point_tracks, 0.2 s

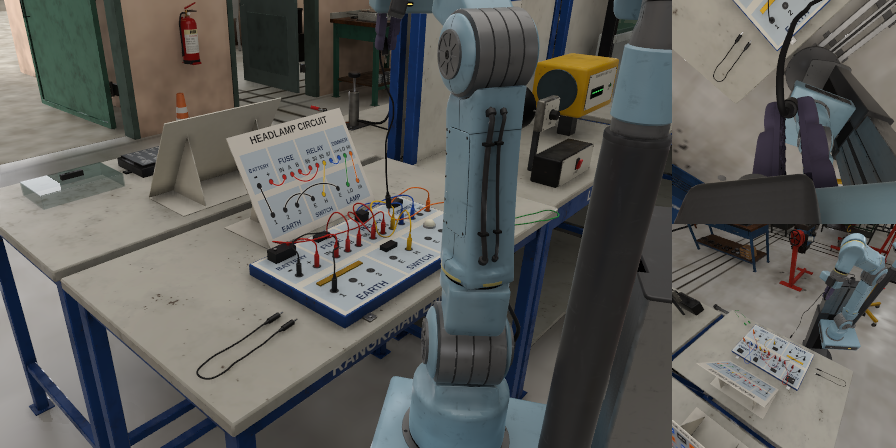R 80 -311 981, -9 80 60, 96 -9 27, 10. Base. Camera 666, 0 -90 -43
0: (392.5, -34.1, 0.909)
1: (373.6, 40.8, 0.977)
2: (390.2, 40.7, 0.985)
base: (0.000, 0.000, 0.000)

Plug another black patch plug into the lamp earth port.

0: (392.4, -34.2, 0.909)
1: (376.3, 40.7, 0.978)
2: (387.3, 40.6, 0.983)
